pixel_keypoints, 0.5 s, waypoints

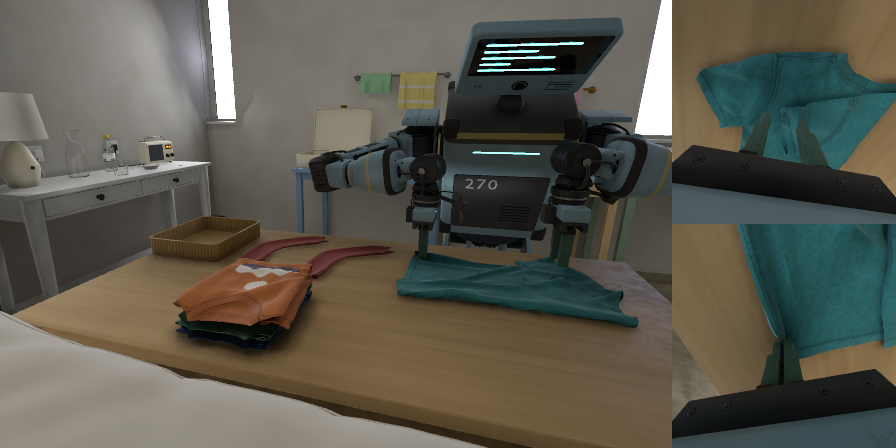R 218 70 955, 0 96 28, -32 26 -91, 3. L 478 72 814, 1 96 28, -21 28 -94, 36. Base. Camera 354, 0 -96 -27

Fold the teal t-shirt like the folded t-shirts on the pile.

R588471500586537504585543496 L728480509724569508715553508 B500500500
